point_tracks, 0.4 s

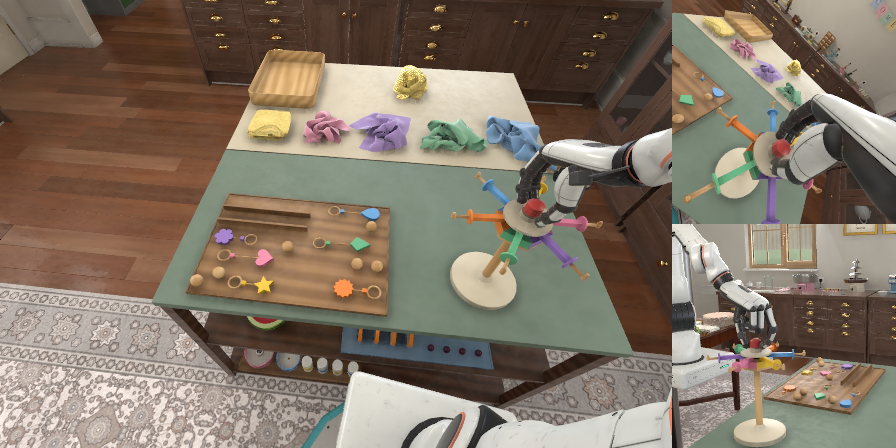R 398 -34 658, 1 60 80, -5 -79 60, 39, tips 21 37 177, 34 96 178, 9 97 178, -14 57 94, -31 55 84. Base. Camera 1588, 0 -62 -79
0: (568.7, 160.2, 0.562)
1: (541.7, 217.4, 0.640)
2: (529.3, 194.8, 0.676)
3: (0.021, 0.037, 0.177)
4: (0.034, 0.096, 0.178)
5: (0.009, 0.097, 0.178)
6: (-0.014, 0.057, 0.094)
7: (-0.031, 0.055, 0.084)
base: (0.000, 0.000, 0.000)

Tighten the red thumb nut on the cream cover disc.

0: (570.0, 159.5, 0.562)
1: (549.2, 214.4, 0.644)
2: (522.5, 196.4, 0.672)
3: (0.022, 0.037, 0.177)
7: (-0.030, 0.055, 0.084)
